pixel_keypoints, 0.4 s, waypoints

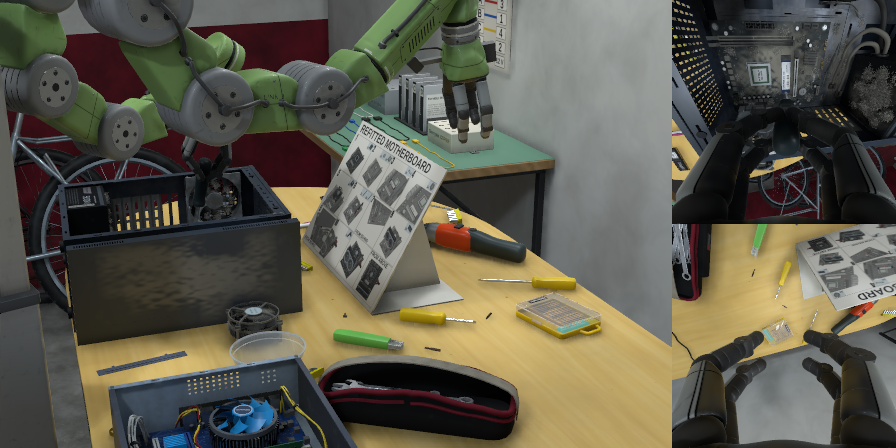R 220 -163 1565, 15 86 48, -13 -46 88, 43, tips 19 -30 147, 18 30 146, -18 30 147, -18 -30 147. L -271 -107 1961, -19 86 46, -95 -5 -30, 0, tips 20 9 144, 18 -7 145, -18 -6 145, -18 12 145. Base. Camera 759, -2 -94 -34

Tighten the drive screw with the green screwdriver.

R625249500635361501626342498t500500500i500500500m500500500r500499500 L377343501367422501374423501t499481489i500532479m500531479r500466479 B500500500
